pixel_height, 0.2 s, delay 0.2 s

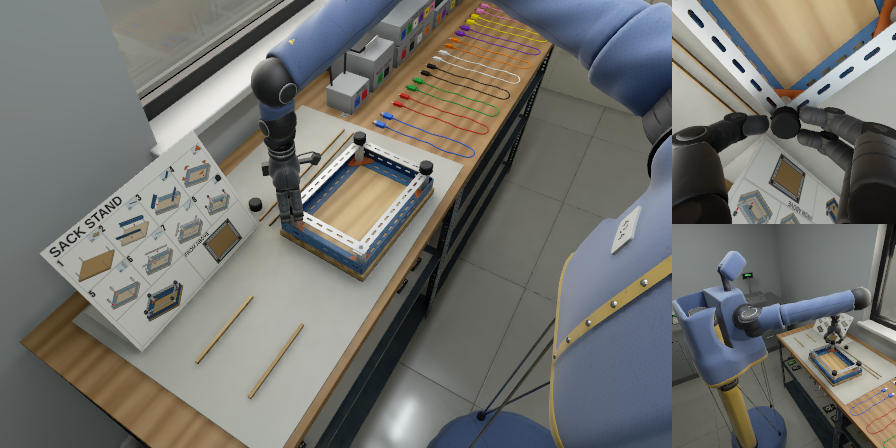R -133 879 785, -1 100 0, 20 0 -98, 34, tips 0 -29 158, 15 27 160, -15 28 160. Base. Camera 987, -2 77 64, 100 2 0

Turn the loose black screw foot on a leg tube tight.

R288206109501409500499t500500500i500500500m500500500 B500500500
